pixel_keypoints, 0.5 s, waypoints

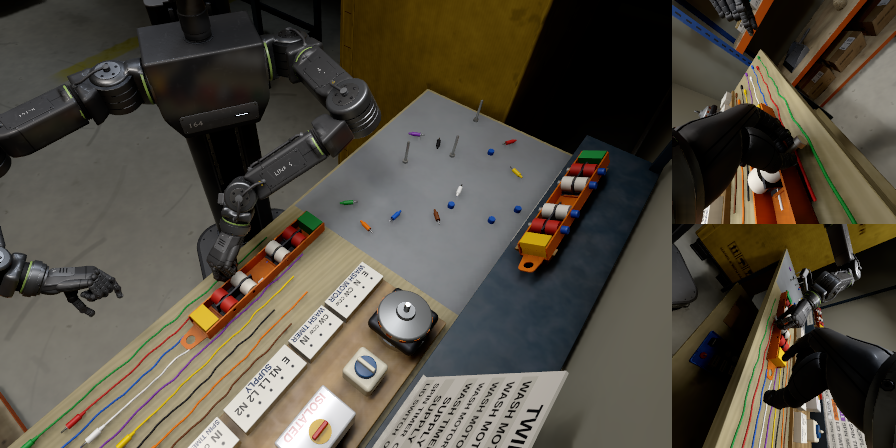R -461 156 856, 37 77 52, 80 -55 25, 31, tips 13 10 105, 13 69 106, 5 37 62, -8 33 55, -18 32 50. L -247 111 995, 12 68 72, 62 -62 48, 9, tips 11 -27 105, 20 -48 105, 4 -48 105, -9 -36 47, -18 -35 43. Base. Camera 1748, 1 -61 -79

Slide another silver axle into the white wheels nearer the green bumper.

R227550500257626500281604500t500499500i500500500m500500500r500500499l500500500 L376519500400561503386579497t501504499i500492500m501492500r500502505l501502506 B500500500
